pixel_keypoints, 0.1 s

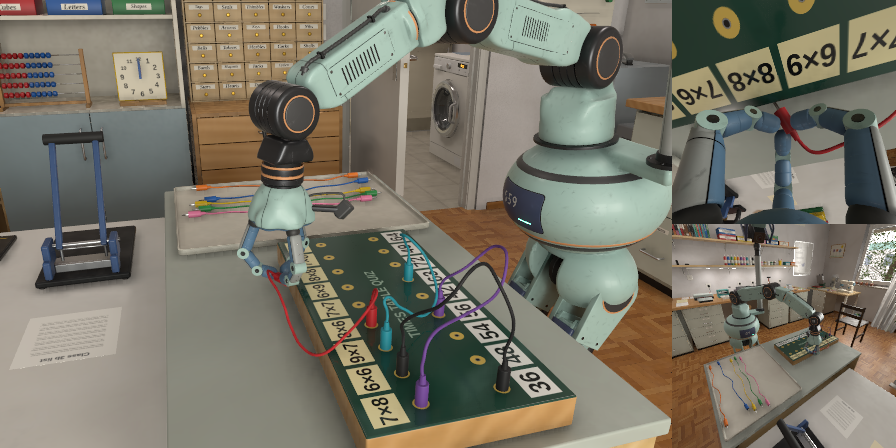R -84 82 848, -5 94 34, -50 27 -82, 12, tips 0 -13 130, 15 8 131, -11 5 131. Base. Camera 436, 0 -93 -37

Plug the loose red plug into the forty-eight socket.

R449463500451574494443580506t500499500i495498497m505498497 B500500500
